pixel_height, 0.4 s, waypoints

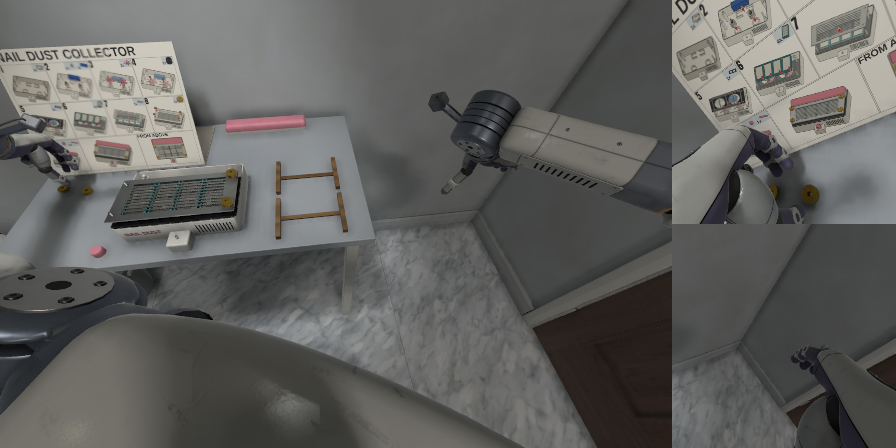R 298 409 422, 1 100 8, 84 -6 54, 96, tips 15 -29 113, 21 122 114, 4 122 115, -12 123 111, -29 119 90. L -666 447 474, 0 100 0, 37 0 -93, 38, tips 15 -20 124, 24 -73 126, 6 -73 125, -10 -40 66, -21 -39 60. Base. Head 23 54. Camera 520, 0 81 58, 100 0 0

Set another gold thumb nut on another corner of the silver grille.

R468176111t500500500i500500500m500500499r500501500l500500500 L084189014500499501501t500501500i500500500m500500500r500500499l500500500 B500500500
